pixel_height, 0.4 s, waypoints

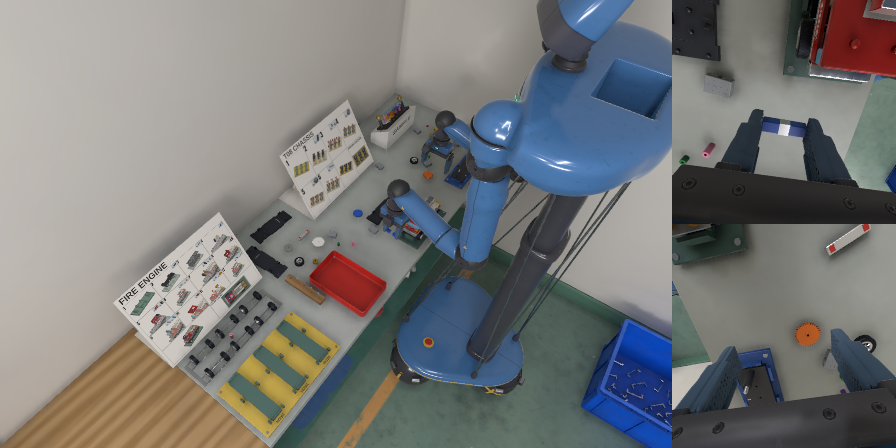R 402 1327 1368, 0 100 0, -79 0 61, 94. L 207 1363 1053, 0 100 1, 76 0 -66, 44. Base. Camera 1444, 0 78 62, 100 0 0

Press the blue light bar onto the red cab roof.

R434164117 L409217127499495500490 B500500500
